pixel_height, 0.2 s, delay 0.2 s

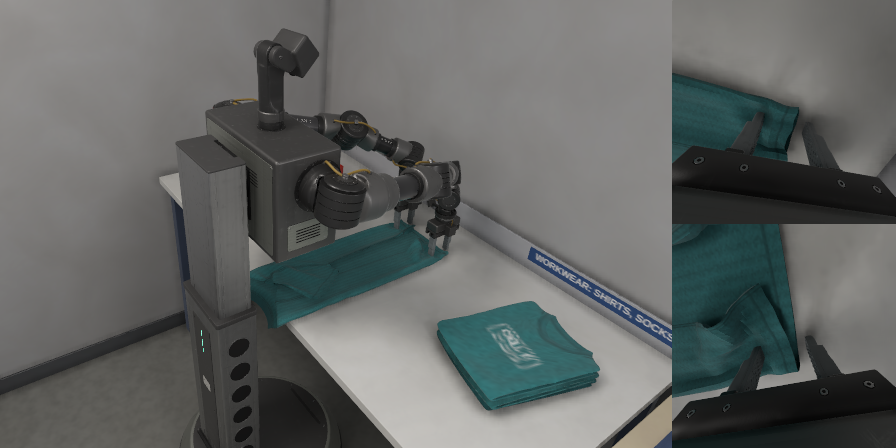R 405 1031 1505, 0 100 1, 81 0 59, 58. L 302 1030 1661, 0 100 0, 81 0 59, 54. Base. Camera 1046, 3 53 84, 100 -6 0

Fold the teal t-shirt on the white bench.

R439248012495500505499 L404222013497500505499 B500500500
